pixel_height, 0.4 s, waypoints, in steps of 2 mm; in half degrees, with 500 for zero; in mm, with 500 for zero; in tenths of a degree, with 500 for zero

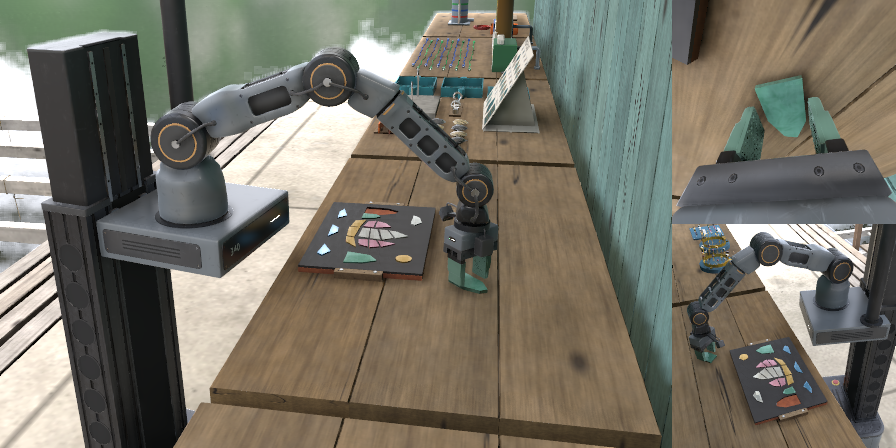R 255 660 1334, -1 100 1, 85 0 53, 52. Base. Camera 1506, -1 38 92, 100 2 0

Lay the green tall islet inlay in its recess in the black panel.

R467277418500500500500 B500500500
